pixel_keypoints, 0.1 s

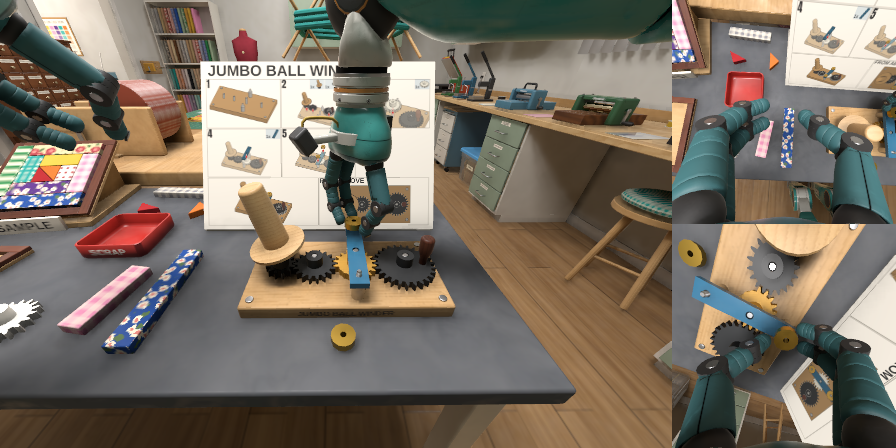R 28 -7 345, 1 85 53, -55 -44 71, 28, tips 0 -23 145, 12 22 147, -12 22 146. L -245 -95 238, -1 37 93, 100 -2 1, 31, tips 0 24 145, 12 -24 147, -12 -24 147. Base. Head 0 32. Camera 250, 0 -85 -53

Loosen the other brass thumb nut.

R521359498519503495516480502t500500500i500500500m500499500 L093119502280354501223355501t500500500i500500500m500500500 B500500500
